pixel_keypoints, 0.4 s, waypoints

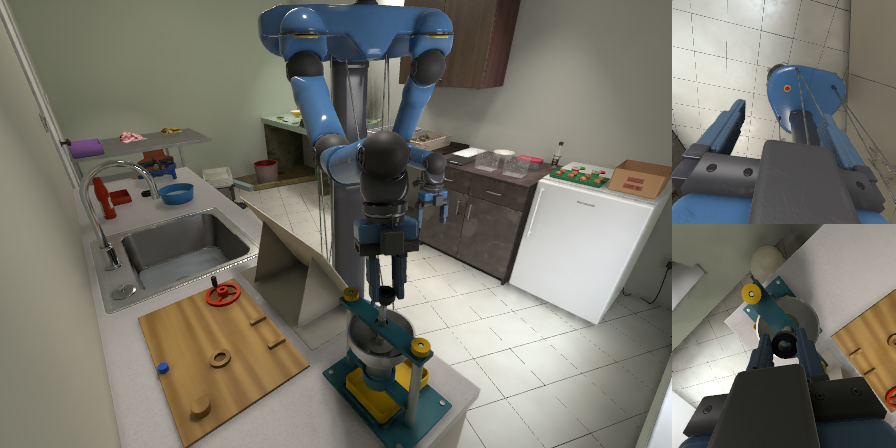R 85 113 538, 5 97 23, -99 8 -13, 32. L 358 -8 1207, 4 93 37, -95 15 -26, 94. Base. Camera 634, -2 -89 -46

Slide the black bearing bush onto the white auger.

R547501511554602506541604514 L595450500 B500500500
